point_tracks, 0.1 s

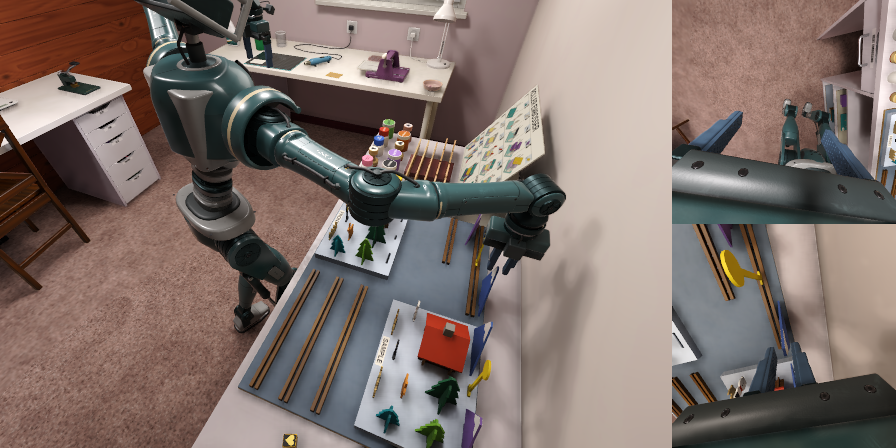R 367 96 736, -1 71 71, 92 28 -27, 21. L -266 -571 1131, 0 70 71, 69 52 -51, 110. Base. Camera 1601, 0 -71 -71
0: (519.2, 228.3, 0.651)
1: (488.1, 262.5, 0.742)
2: (507.5, 268.3, 0.730)
10: (252.2, 18.2, 1.046)
11: (269.3, 63.0, 1.098)
12: (248.0, 53.3, 1.164)
base: (0.000, 0.000, 0.000)

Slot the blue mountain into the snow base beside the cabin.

0: (513.6, 238.0, 0.672)
1: (484.0, 270.2, 0.762)
2: (502.8, 275.9, 0.751)
